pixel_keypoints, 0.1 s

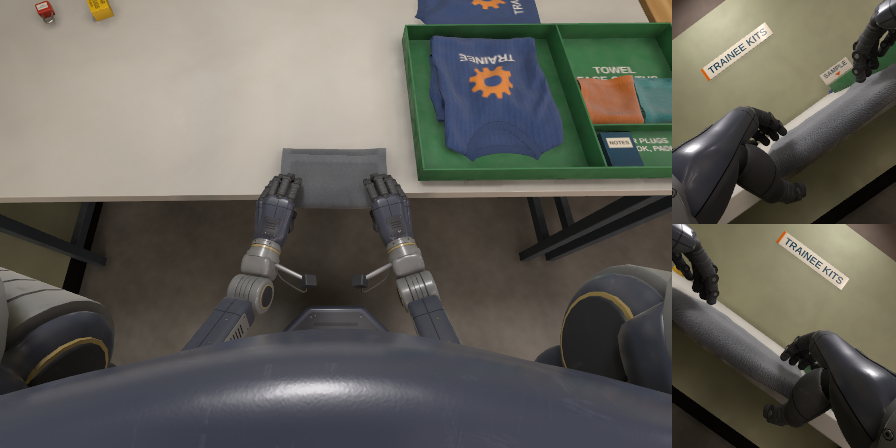R 81 -57 751, -19 -44 88, -17 -87 -47, 65, tips 15 8 124, 21 87 126, 4 89 125, -12 89 121, -28 91 109. L -94 -57 750, 17 -45 88, -14 87 47, 70, tips 15 -5 125, 21 -90 126, 4 -89 125, -12 -89 122, -28 -90 109. Base. Head 0 69. Camera 684, 0 -36 -93

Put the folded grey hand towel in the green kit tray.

R549497520533477511530433506t500499500i500499500m500498500r500499500l500497501 L445497521459478512461433509t500497500i500504500m500504500r500503500l500501500 B500500500
